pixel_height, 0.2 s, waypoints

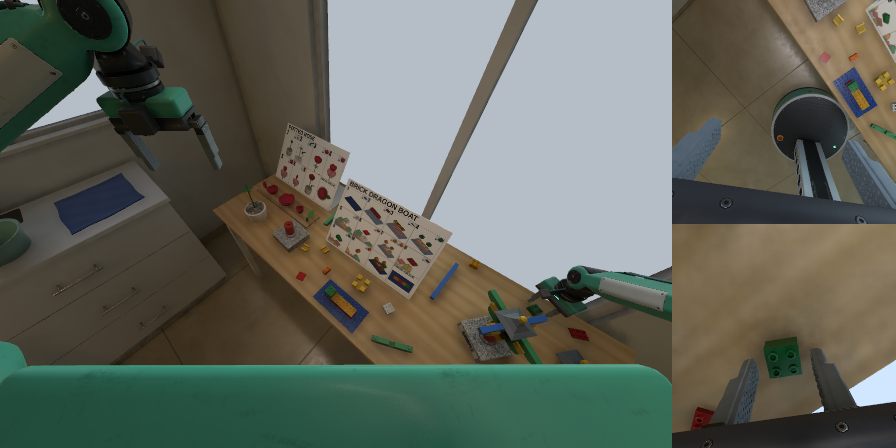R 712 792 277, 0 100 -1, -31 1 95, 48. L -286 250 358, 0 100 0, 100 0 0, 110. Base. Camera 828, 0 77 64, 100 0 0

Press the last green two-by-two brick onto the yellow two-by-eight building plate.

R535308020500500500500 L183161578500500500500 B500500500
